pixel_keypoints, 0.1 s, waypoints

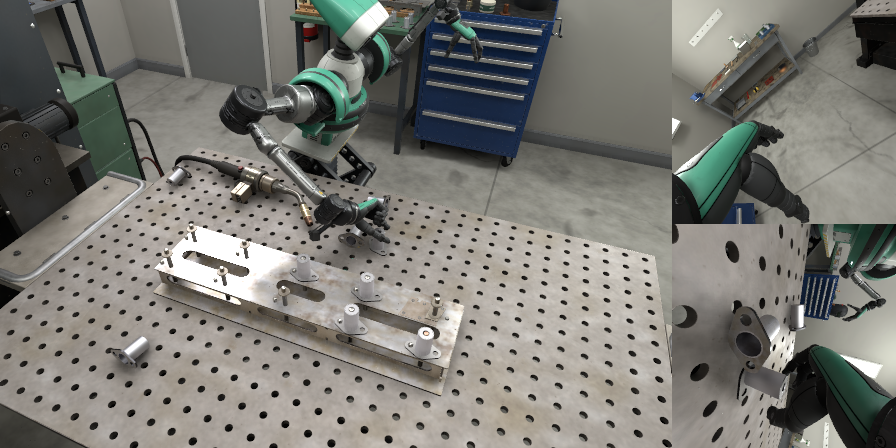R 138 23 1312, 79 55 28, 11 -56 82, 32, tips 15 14 124, 15 79 126, 6 43 74, -10 40 64, -22 39 59. L 489 -647 1841, 0 77 64, -92 -25 30, 96, tips 15 12 123, 21 -106 124, 4 -106 125, -13 -107 122, -28 -104 102. Base. Camera 916, 0 -77 -64

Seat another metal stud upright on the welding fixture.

R525462480548519493549500498t500499500i501500500m500500500r500500501l501499500 L629203500609247500639254500 B500501500
